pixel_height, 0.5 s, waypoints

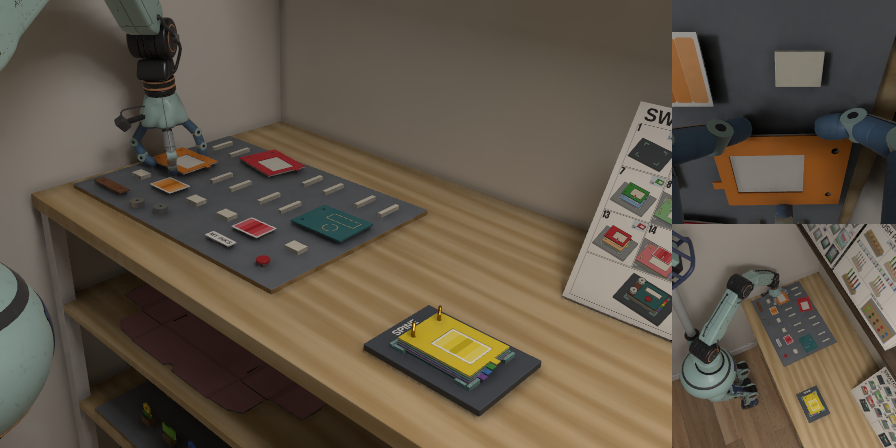R -312 562 1378, 4 100 5, -30 -3 95, 84, tips 0 -37 137, 33 16 137, -67 38 146. Base. Camera 580, 1 44 90, 100 -2 0

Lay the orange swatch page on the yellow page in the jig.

R169157033499501500486t500502499i498502500m514491504 B500500500
